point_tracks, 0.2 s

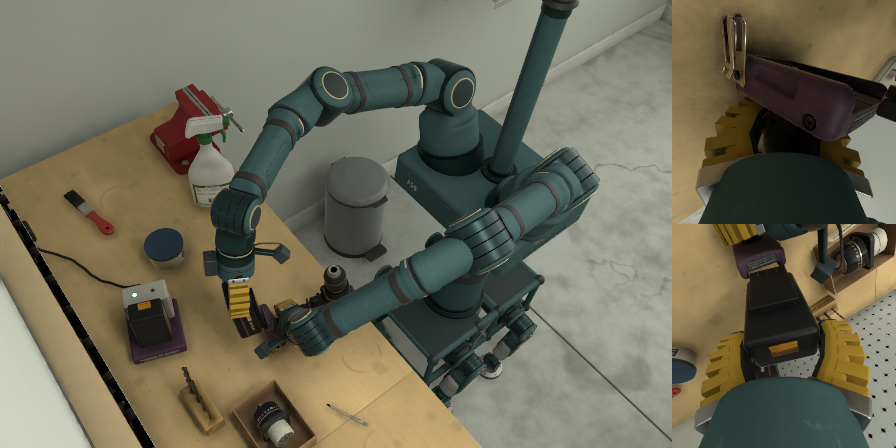R -190 136 1203, -10 80 59, 28 60 -75, 63. L -101 203 1344, -30 4 95, -36 -93 -8, 30. Camera 1234, 3 -60 -80
0: (234.4, 245.5, 1.132)
1: (230.5, 280.4, 1.234)
2: (237.7, 310.6, 1.172)
10: (300.9, 326.4, 1.229)
11: (282.7, 308.7, 1.342)
12: (291.2, 330.5, 1.345)

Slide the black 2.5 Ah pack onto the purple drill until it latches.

0: (234.4, 244.4, 1.134)
1: (231.0, 280.4, 1.234)
2: (237.4, 307.1, 1.179)
10: (301.2, 328.3, 1.235)
11: (285.4, 316.9, 1.348)
12: (288.8, 325.6, 1.350)
